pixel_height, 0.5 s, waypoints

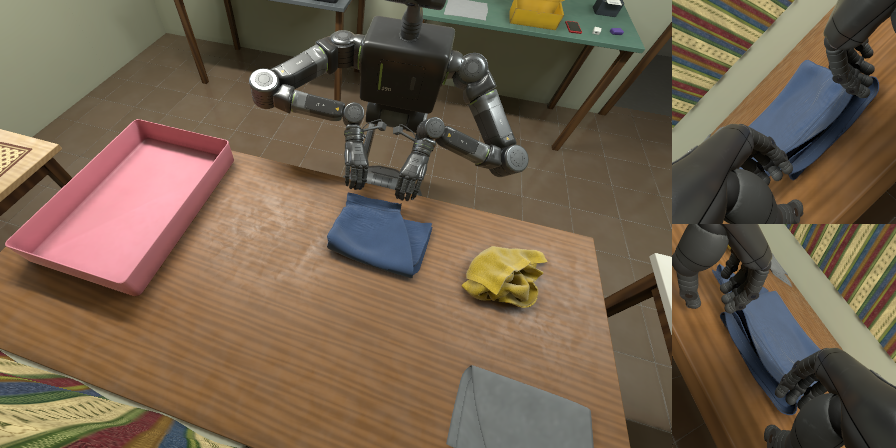R 90 833 755, -9 95 -29, 20 -27 -94, 30, tips 15 24 124, 21 69 125, 4 70 125, -12 70 122, -28 72 109. L 240 833 712, -9 95 -29, 47 29 83, 29, tips 15 -25 125, 21 -69 125, 4 -69 126, -12 -70 121, -28 -71 109. Base. Camera 870, 2 82 57, 100 -2 0

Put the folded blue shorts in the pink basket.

R356171082514505495501t500500500i500500500m499501500r500500500l501500500 L406182082514500496501t500501500i500500500m500500500r500500500l500500500
